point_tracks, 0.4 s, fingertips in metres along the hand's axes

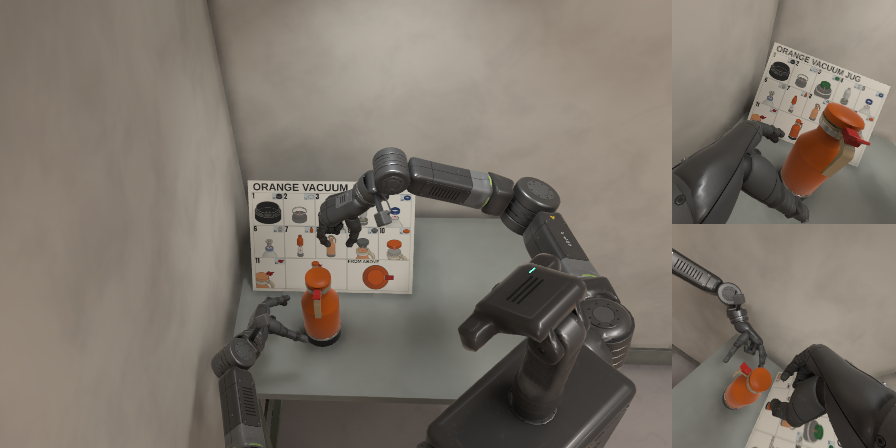R 5 39 1413, 2 66 75, -100 1 2, 17, tips 15 24 124, 15 70 125, 7 44 74, -10 40 66, -21 39 59. L -99 221 1532, 76 12 64, 42 66 -62, 96, tips 15 12 123, 24 -106 124, 6 -106 126, -10 -41 66, -21 -39 60. Base. Camera 1418, -4 -67 -74
0: (336.6, 202.8, 1.323)
1: (346.1, 241.3, 1.413)
2: (328.7, 241.4, 1.413)
3 thumb: (0.015, 0.024, 0.124)
4 index: (0.015, 0.070, 0.125)
5 middle: (0.007, 0.044, 0.074)
6 ring: (-0.010, 0.040, 0.066)
7 little: (-0.021, 0.039, 0.059)
10: (248.9, 316.8, 1.455)
11: (302.2, 337.4, 1.496)
12: (283.0, 299.8, 1.568)
13 thumb: (0.015, 0.012, 0.123)
14 index: (0.024, -0.106, 0.124)
15 middle: (0.006, -0.106, 0.126)
16 ring: (-0.010, -0.041, 0.066)
17 little: (-0.021, -0.039, 0.060)
base: (0.000, 0.000, 0.000)

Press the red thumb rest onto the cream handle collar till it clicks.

done
